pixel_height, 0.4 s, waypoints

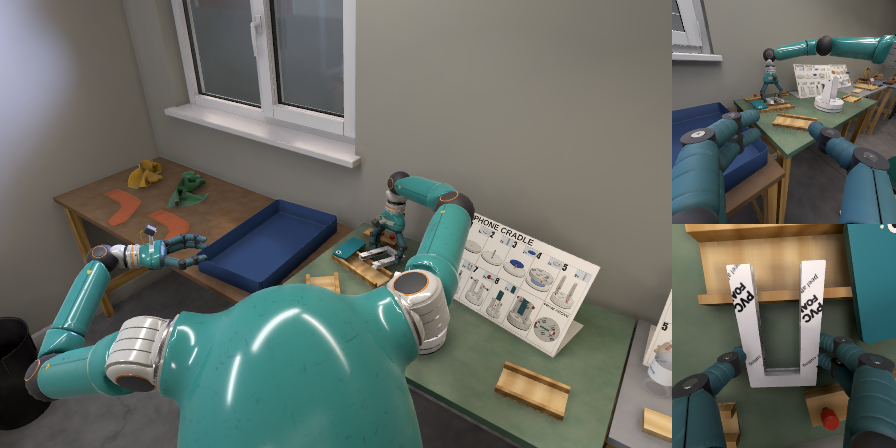R 143 831 1176, -15 98 -13, -64 0 77, 73, tips 0 -48 146, 12 42 147, -12 42 147. L -364 672 975, 96 8 25, 26 0 -97, 53, tips 0 36 145, 12 -34 147, -12 -34 146. Base. Camera 855, -1 52 85, 100 2 0

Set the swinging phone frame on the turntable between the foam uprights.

R386244056502491498485t500521497i500483497m500481497 L202246190496500501491t500496500i500505500m500505500 B500500500
